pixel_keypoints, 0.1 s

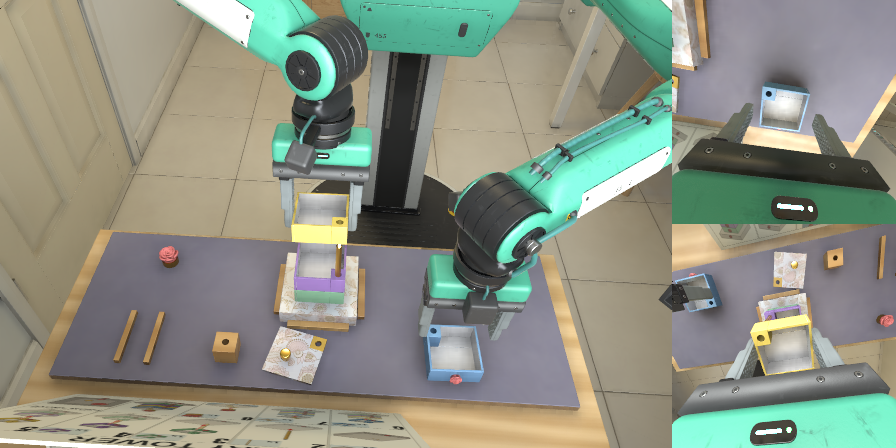R -19 -8 675, -4 78 63, -100 -6 2, 69. L 160 135 690, -3 68 73, 100 5 0, 82. Base. Camera 1432, 3 -68 -74

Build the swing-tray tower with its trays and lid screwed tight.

R486372505517498504452492504 L642567500 B500500500
